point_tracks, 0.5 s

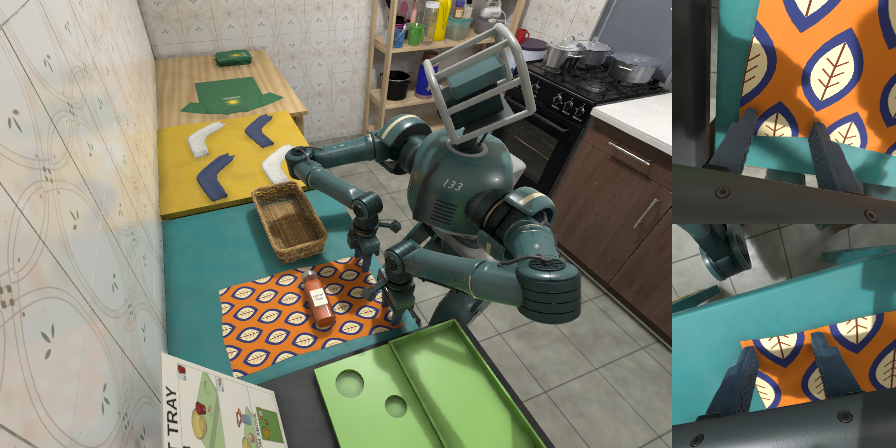R 75 109 1069, -2 74 67, 31 64 -70, 49. L 140 227 940, -2 74 67, -32 -64 70, 48. Base. Camera 810, 2 -74 -67
0: (363.9, 230.2, 0.988)
1: (356.6, 252.0, 1.093)
2: (365.2, 268.7, 1.045)
10: (395.5, 281.7, 0.860)
11: (383.9, 301.0, 0.964)
12: (395.0, 322.3, 0.916)
base: (0.000, 0.000, 0.000)

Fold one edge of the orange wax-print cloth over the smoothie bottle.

0: (364.2, 233.3, 0.988)
1: (358.4, 257.3, 1.085)
2: (364.2, 268.7, 1.053)
10: (394.4, 281.5, 0.866)
11: (385.1, 304.5, 0.962)
12: (392.3, 318.0, 0.931)
